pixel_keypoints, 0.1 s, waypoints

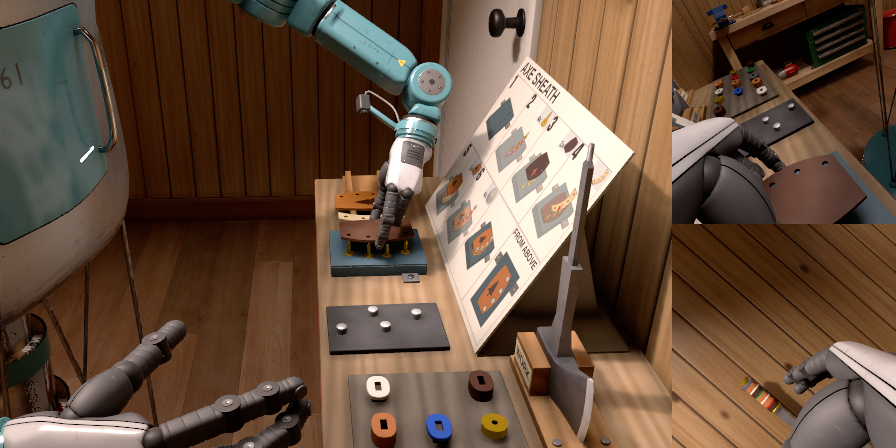R -72 93 480, 65 -42 63, 75 25 -61, 96, tips 15 -12 123, 21 106 124, 4 106 125. L 63 5 1091, -34 85 40, -6 -44 89, 43, tips 15 -8 125, 16 -88 125, 7 -45 63. Base. Camera 552, -1 -89 -45

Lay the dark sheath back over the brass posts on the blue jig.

R229872500 L571400499540495493543516505t500492499i500508500m500500500 B500500500
